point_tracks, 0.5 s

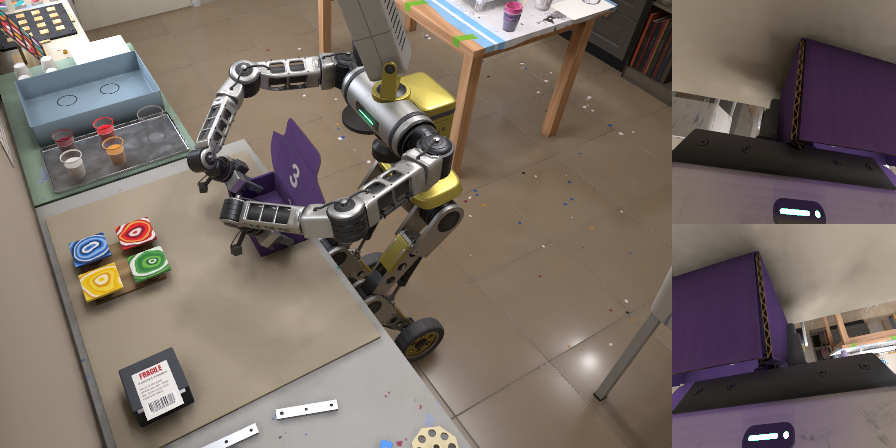R -229 -107 1692, 59 29 75, -45 -65 61, 9. L -132 40 1564, 54 32 78, -47 -65 60, 15. Base. Camera 1196, 0 -69 -72
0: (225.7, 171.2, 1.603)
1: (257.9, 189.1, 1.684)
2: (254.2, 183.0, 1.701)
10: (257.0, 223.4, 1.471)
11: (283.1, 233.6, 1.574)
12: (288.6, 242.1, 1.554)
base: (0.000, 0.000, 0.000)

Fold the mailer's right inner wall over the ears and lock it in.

0: (224.5, 171.2, 1.603)
1: (256.4, 188.6, 1.685)
2: (254.0, 184.4, 1.698)
10: (255.9, 226.9, 1.477)
11: (283.6, 234.3, 1.581)
12: (290.1, 244.3, 1.555)
